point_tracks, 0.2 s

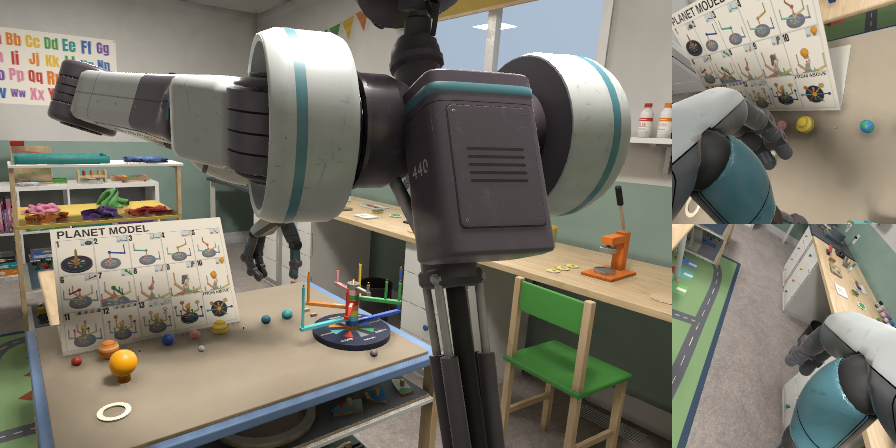R 272 -122 1587, -4 98 20, -29 -21 93, 119, tips 21 -14 152, 30 130 154, 6 130 155. L -139 110 1117, 9 99 10, 95 -5 -32, 62, tips 22 -17 153, 34 -99 154, 9 -99 155. Camera 536, 3 -98 -20
0: (419.8, 149.7, 1.563)
1: (427.0, 189.1, 1.522)
2: (408.0, 183.5, 1.652)
3: (0.021, -0.014, 0.152)
4: (0.030, 0.130, 0.154)
5: (0.006, 0.130, 0.155)
10: (270.5, 219.3, 1.105)
11: (291.7, 270.0, 1.104)
12: (259.9, 270.6, 1.130)
13: (0.022, -0.017, 0.153)
14: (0.034, -0.099, 0.154)
15: (0.009, -0.099, 0.155)

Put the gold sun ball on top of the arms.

0: (419.6, 150.0, 1.563)
1: (426.8, 189.4, 1.522)
2: (407.8, 183.9, 1.652)
10: (240.2, 223.4, 1.077)
11: (263.7, 274.7, 1.071)
12: (231.9, 276.8, 1.099)
14: (0.034, -0.099, 0.155)
